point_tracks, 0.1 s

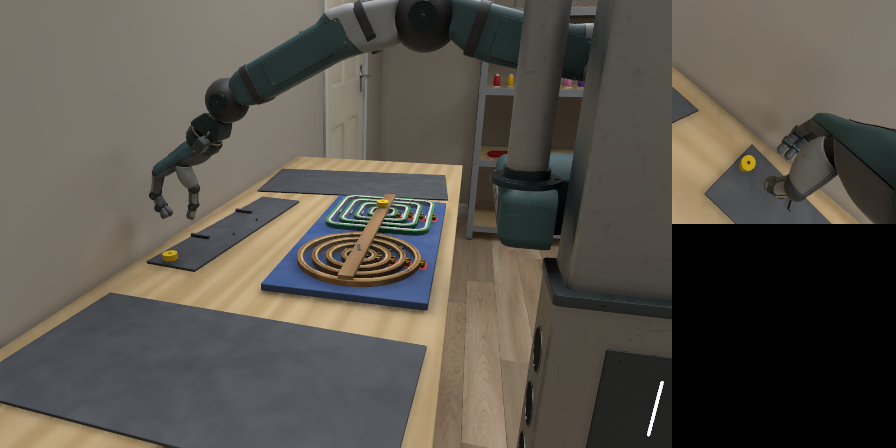R -300 -23 960, 0 94 33, -96 -9 26, 38, tips 15 21 124, 21 73 125, 4 74 125. Base. Camera 400, 0 -94 -34
0: (169.8, 147.8, 0.920)
1: (190.3, 212.0, 0.952)
2: (163.6, 209.5, 0.967)
3: (0.015, 0.021, 0.124)
4: (0.021, 0.073, 0.125)
5: (0.004, 0.074, 0.125)
base: (0.000, 0.000, 0.000)

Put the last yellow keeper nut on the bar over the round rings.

0: (156.0, 149.9, 0.899)
1: (177.8, 215.2, 0.933)
2: (149.8, 212.8, 0.946)
4: (0.021, 0.072, 0.125)
5: (0.003, 0.074, 0.126)
